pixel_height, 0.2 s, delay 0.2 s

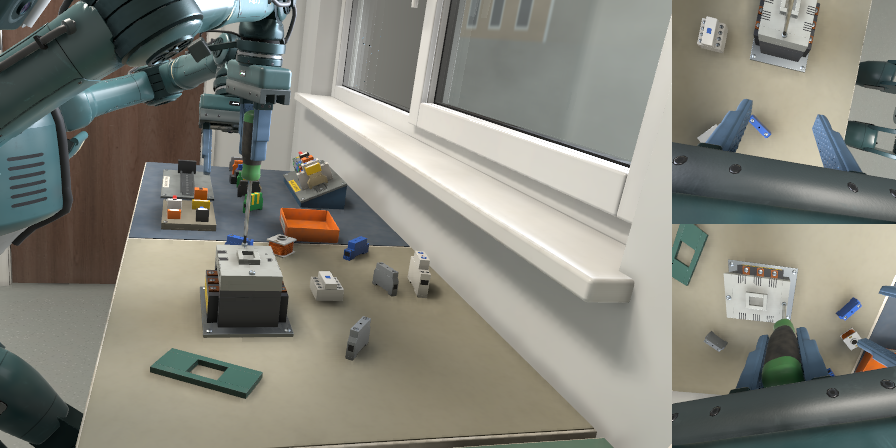R -102 166 859, 0 100 0, -56 0 83, 29. L -150 227 983, 11 89 -45, -97 -1 -24, 68. Base. Camera 402, 4 29 96, 99 -12 0

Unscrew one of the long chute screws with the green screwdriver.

R251151232500394500471 L231168175
